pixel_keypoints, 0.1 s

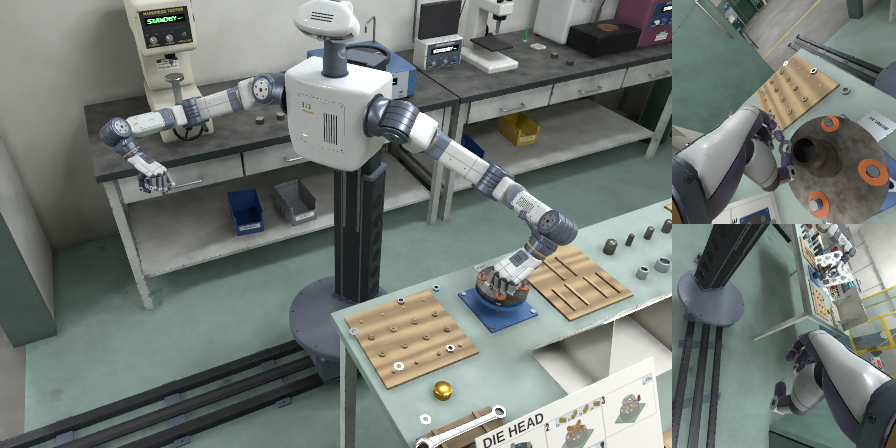R -563 -91 1654, -4 92 40, 98 11 -14, 22, tips 16 21 107, 17 72 108, 7 44 74, -10 40 66, -22 39 60. L 439 176 1391, 0 79 61, 95 -20 26, 10, tips 17 -29 107, 18 -63 108, 6 -44 67, -10 -42 59, -22 -41 54. Base. Camera 1906, -1 -79 -61

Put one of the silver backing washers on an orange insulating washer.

R318401500314454500328456500t500500501i500501500m500500500r500500500l500500500 L673549502667598501660601502t499499499i501504498m500500500l500500500 B500500500
